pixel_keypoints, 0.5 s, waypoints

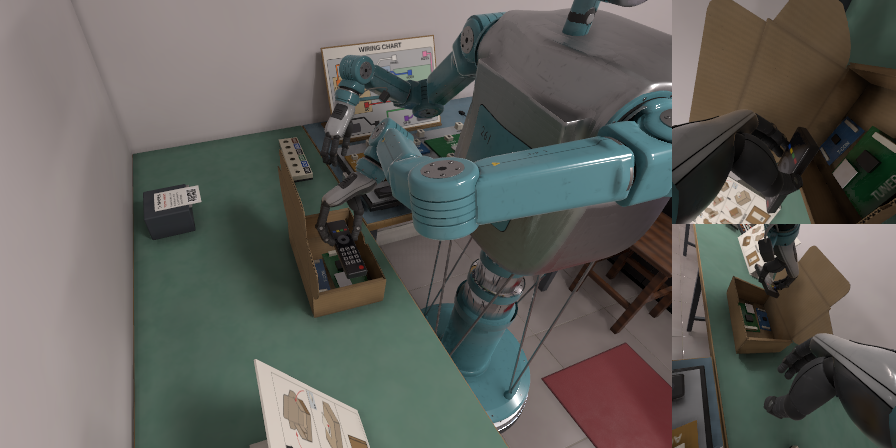R 7 -180 1051, -1 74 67, -53 57 -63, 40, tips 15 20 124, 21 74 125, 4 75 125. L 11 26 834, 2 95 32, 95 -13 30, 36, tips 12 -19 124, 21 -70 125, 4 -71 125. Base. Camera 728, 1 -74 -67

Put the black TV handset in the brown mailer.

R502336500508390502495407497t501500500i500501500m500500500 L498436574507511566490514573t502475494i499515496m500509497 B500500500
